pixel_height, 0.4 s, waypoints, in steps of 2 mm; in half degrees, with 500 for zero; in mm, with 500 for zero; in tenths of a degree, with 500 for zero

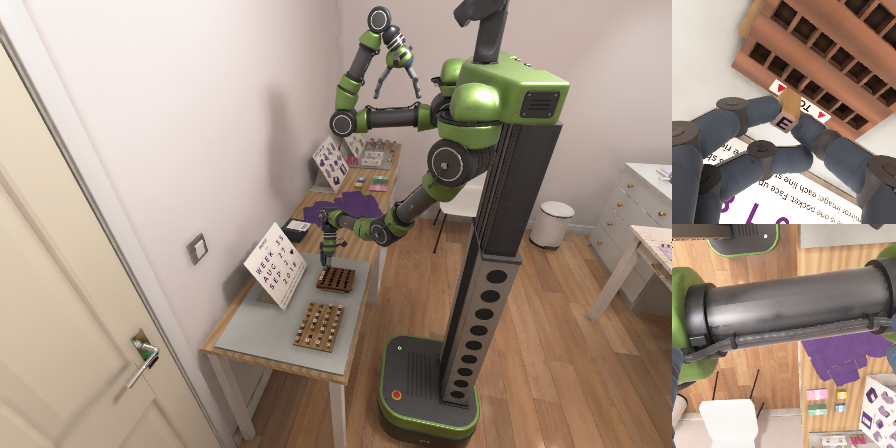R 209 244 1183, 0 100 0, -98 0 22, 126, tips 0 -75 146, 12 74 147, -12 74 147. L -84 941 1084, -22 97 8, 25 14 -96, 0, tips 0 13 145, 12 -11 145, -12 10 129. Base. Camera 1831, -2 56 83, 100 3 0

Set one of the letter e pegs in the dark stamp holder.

R396093794500500500500 L324266435495498503501t500494498i500506497m500502499 B500500500
